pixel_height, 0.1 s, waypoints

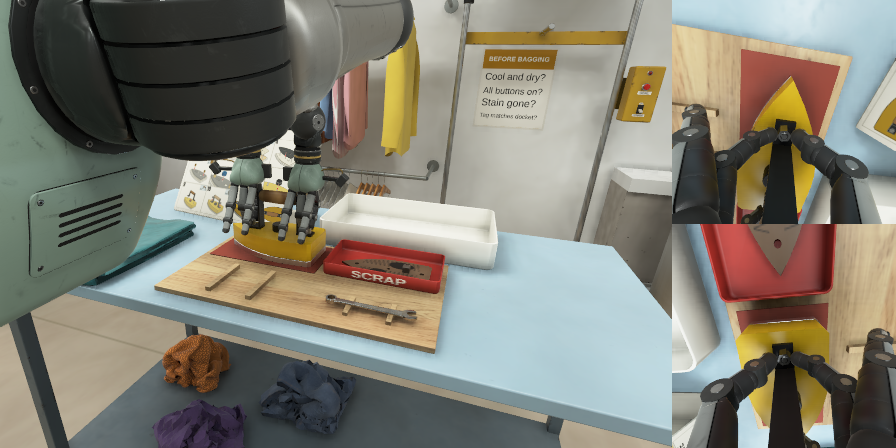R -57 321 846, 1 100 -1, -33 -1 -94, 13, tips 0 -16 145, 23 90 140, 0 15 146, -23 88 140. L -194 322 893, 1 100 0, 25 0 97, 13, tips 0 17 144, 23 -86 142, 0 -15 146, -23 -86 142. Base. Camera 417, 1 35 94, 100 -3 0

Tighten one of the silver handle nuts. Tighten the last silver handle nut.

R307224096500500501502t500498500i500502499m500500500r500502499 L251216095500500500502t500501500i500497497m500499499r500496497 B500499500
